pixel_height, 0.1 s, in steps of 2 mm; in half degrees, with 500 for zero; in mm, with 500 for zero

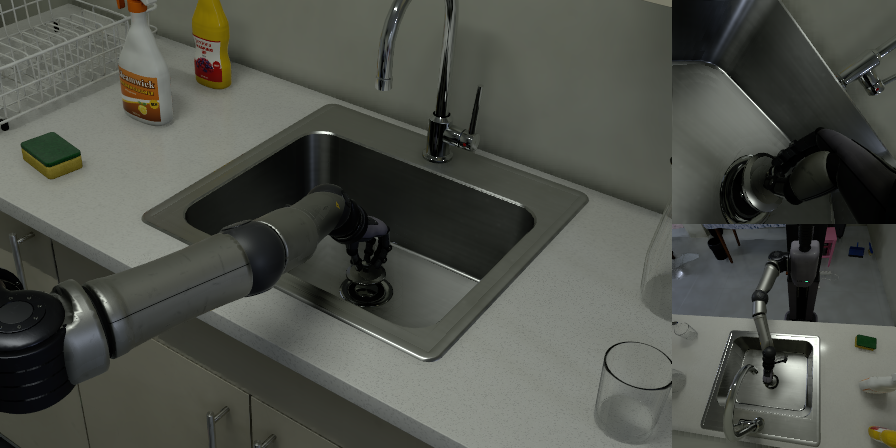R 72 916 1226, 6 100 7, 67 -9 73, 13, tips 13 25 105, 17 50 106, 3 52 105, -10 45 102. Camera 1716, 1 57 82, 100 -3 0

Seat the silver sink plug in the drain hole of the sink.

R364261398500500500487t502516495i499488496m501496499r500500500
